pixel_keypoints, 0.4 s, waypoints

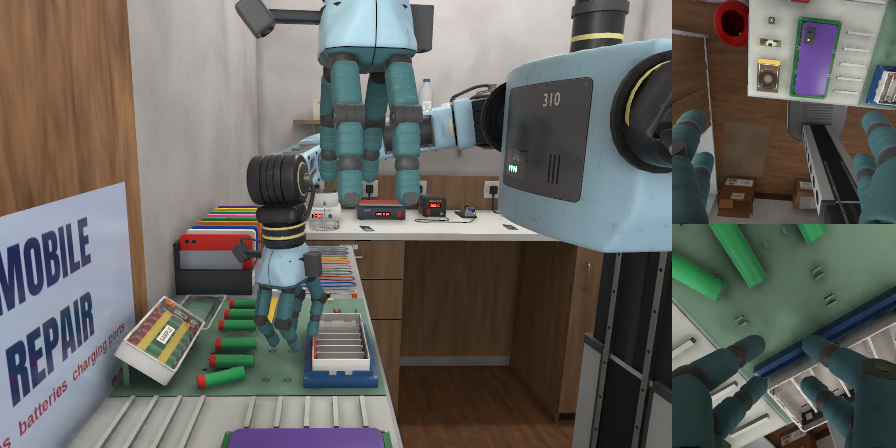R -61 155 689, 7 97 24, 48 -25 84, 27, tips 19 -21 131, 19 21 131, -19 21 131, -19 -22 131. L 20 -38 371, -1 98 20, -12 -20 97, 112, tips 19 66 131, 19 -66 131, -19 -66 131, -19 66 131. Base. Camera 351, 1 -98 -20

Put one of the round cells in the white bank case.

R416544477417680466423655483i500500500m500500500r500500500 L528177500 B500500500
